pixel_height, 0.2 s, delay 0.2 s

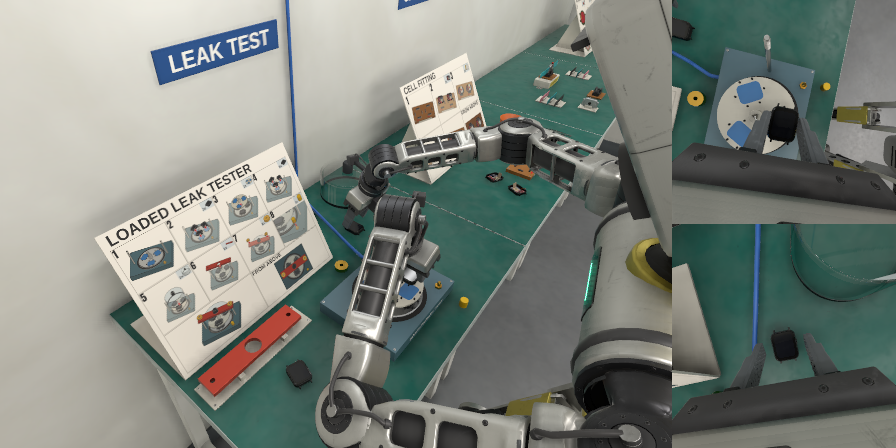R 59 669 832, -26 94 22, 66 1 75, 54. L 157 584 564, 27 91 32, 77 0 -64, 37. Base. Camera 708, 1 64 77, 100 -1 0

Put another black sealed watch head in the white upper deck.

R354218034501500500500 L410269124500500500464 B500500500
